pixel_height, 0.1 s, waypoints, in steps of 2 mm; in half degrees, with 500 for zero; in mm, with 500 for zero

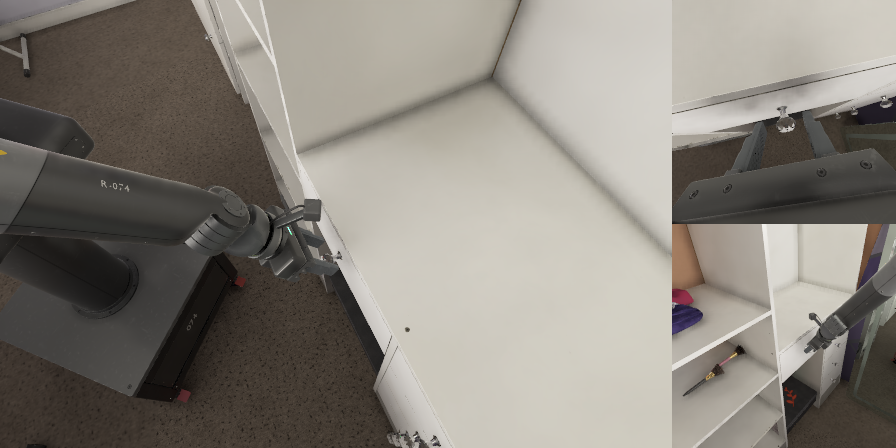R -53 603 264, 56 82 13, 41 -14 -90, 52. Camera 1336, -4 88 47, 100 5 0

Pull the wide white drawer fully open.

R329255360499501500500
